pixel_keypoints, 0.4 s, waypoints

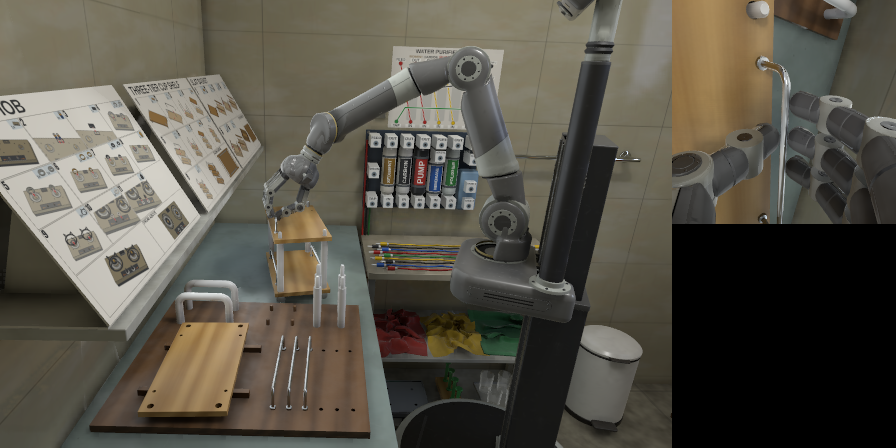R -174 -40 1307, -55 82 16, -80 -47 -36, 5, tips 0 -16 176, 30 13 178, 0 13 178, -30 13 178. Camera 647, 3 -94 -33

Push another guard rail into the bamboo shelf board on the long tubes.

R464420498447477500436468496t500494500i500507500m500506500r500506500
